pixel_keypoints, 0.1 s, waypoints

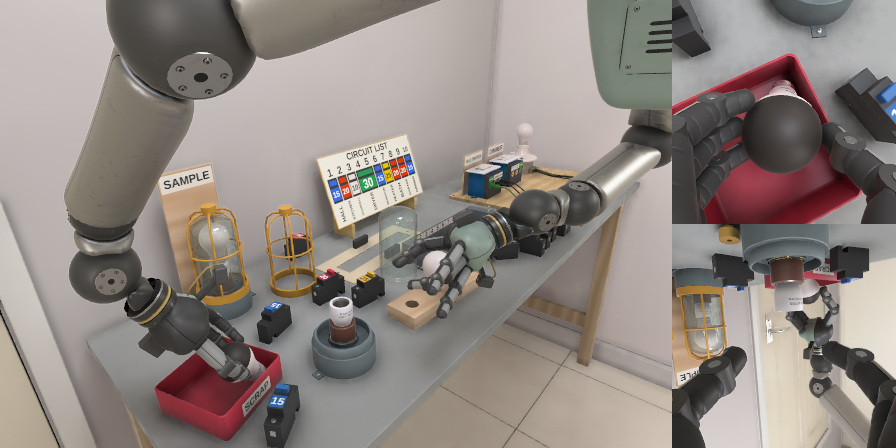R 125 80 697, -90 43 0, 18 37 -91, 57, tips 0 -38 145, 23 100 131, 0 36 146, -23 99 132. L -159 207 631, 50 64 58, 54 28 -79, 55, tips 0 36 145, 23 -30 146, 0 -37 147, -23 -32 147. Base. Camera 494, -6 -92 -38

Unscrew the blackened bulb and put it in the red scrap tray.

R637524499565553503581587496t500499500i500503497m500501500r500504496 L333660497395739506380705487t500492499i500500500m500507499r500501500 B500500500
